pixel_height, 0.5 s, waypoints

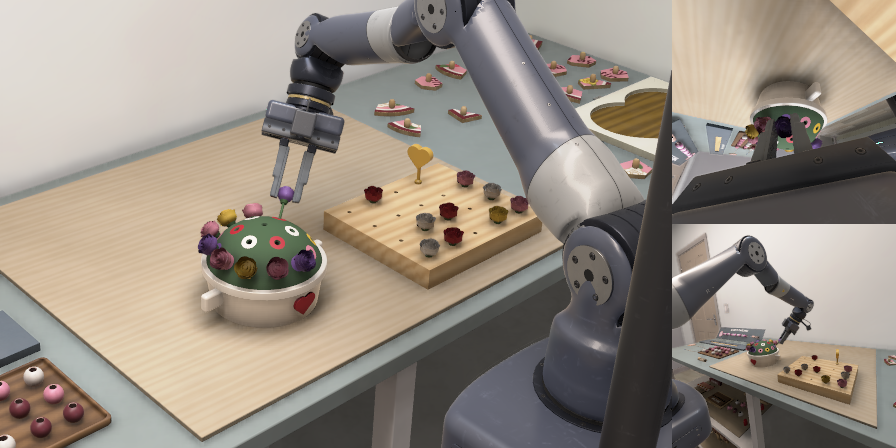R -45 757 1412, -21 81 -54, 98 20 -8, 21. Base. Camera 881, 2 50 87, 100 -3 0

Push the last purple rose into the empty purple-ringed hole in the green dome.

R282207108501500499495 B500500500
